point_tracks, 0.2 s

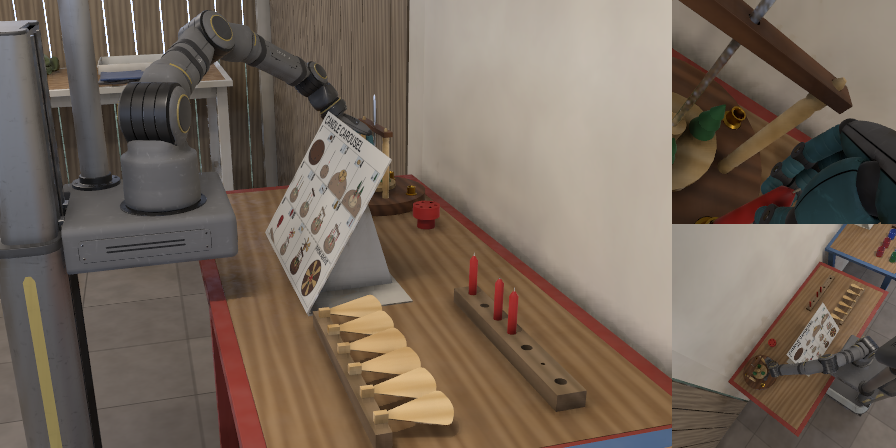R 52 -150 1805, 2 94 34, 99 3 -14, 6, tips 13 30 104, 20 50 105, 5 47 105. Base. Camera 594, -2 -94 -34
0: (356.7, 107.5, 1.764)
1: (351.8, 158.4, 1.807)
2: (362.7, 158.6, 1.803)
3: (0.013, 0.030, 0.104)
4: (0.020, 0.050, 0.105)
5: (0.005, 0.047, 0.105)
base: (0.000, 0.000, 0.000)

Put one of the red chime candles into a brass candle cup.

0: (355.9, 108.8, 1.764)
1: (352.8, 159.7, 1.806)
2: (361.3, 159.7, 1.803)
3: (0.014, 0.043, 0.100)
4: (0.019, 0.042, 0.103)
5: (0.005, 0.042, 0.102)
